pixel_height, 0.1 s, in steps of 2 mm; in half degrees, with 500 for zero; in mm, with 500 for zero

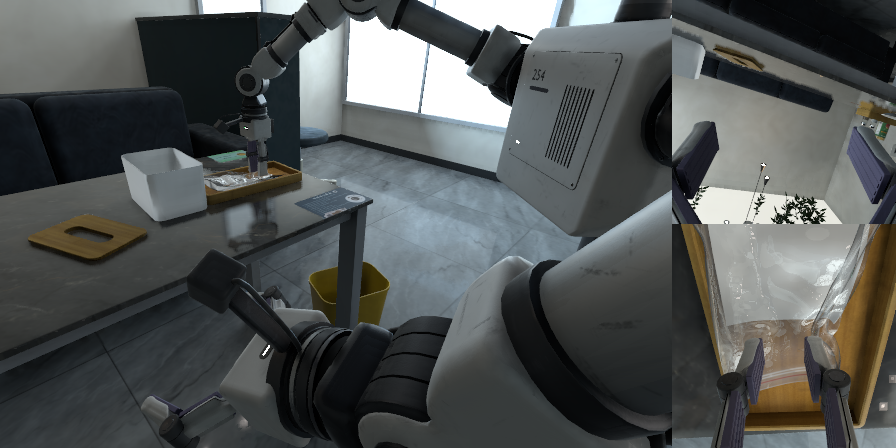R -199 303 916, 0 100 0, -69 0 72, 32. L -109 246 229, -77 39 51, -43 27 -86, 96. Camera 1096, 2 45 89, 100 -4 0

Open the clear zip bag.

R258171391500500500500 L202349425500500500500
